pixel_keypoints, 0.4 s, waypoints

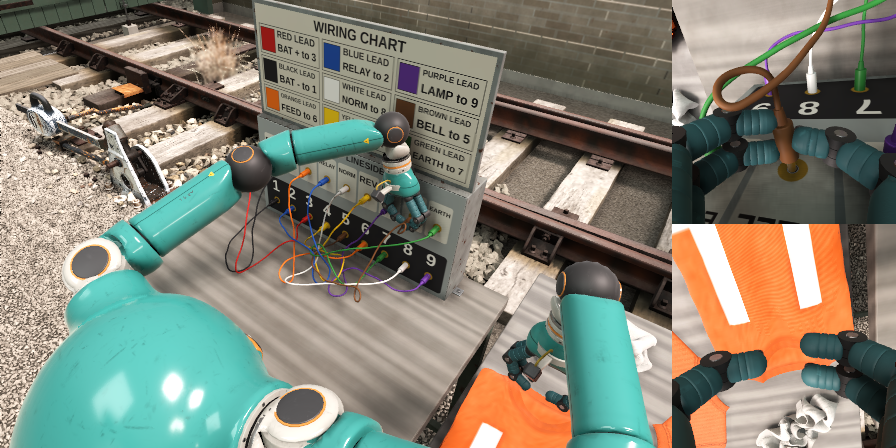R 325 269 749, -1 79 61, -66 -46 59, 21, tips 0 -20 129, 12 18 131, -12 19 130. L 162 5 1064, 21 84 51, -62 -28 73, 6, tips 0 13 129, 12 -12 130, -12 -9 131. Base. Camera 1705, 1 -79 -62

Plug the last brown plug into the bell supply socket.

R723677504712759505690736501t500500501i500501500m500501500 L566426513571492512578495517t500476481i500521486m500521485 B500500500
